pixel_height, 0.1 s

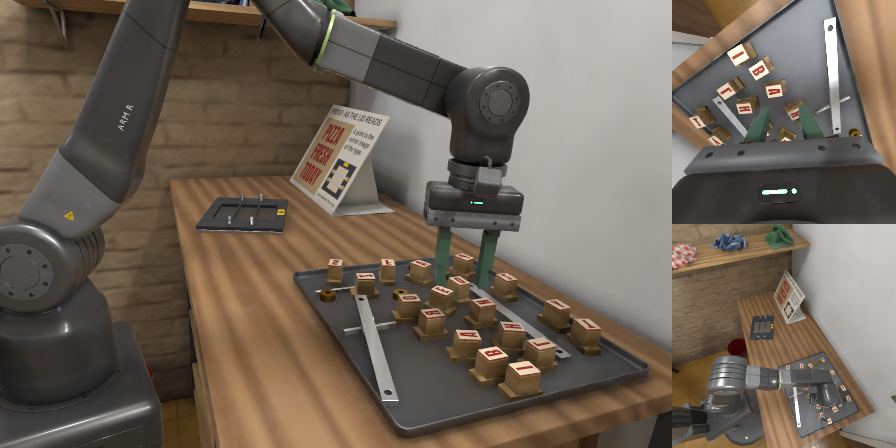R 176 245 562, -1 100 -1, -100 0 7, 42. Base. Camera 365, 1 31 95, 100 -5 0

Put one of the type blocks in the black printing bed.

R472287103501490499500
